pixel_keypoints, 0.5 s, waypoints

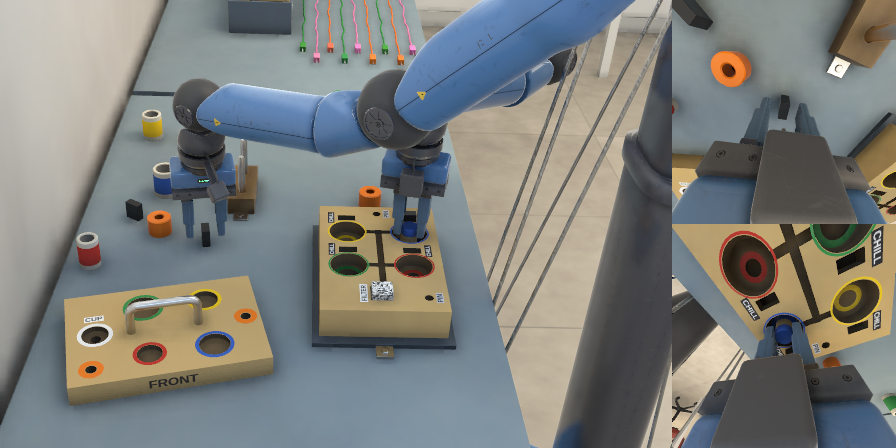R 113 2 1366, -4 83 56, -97 -16 17, 24. L -206 3 1407, -6 77 64, 98 -8 18, 38. Base. Camera 827, 4 -83 -56

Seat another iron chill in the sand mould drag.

R580400500590505499555496501 L366409500376500498363502503 B500500500
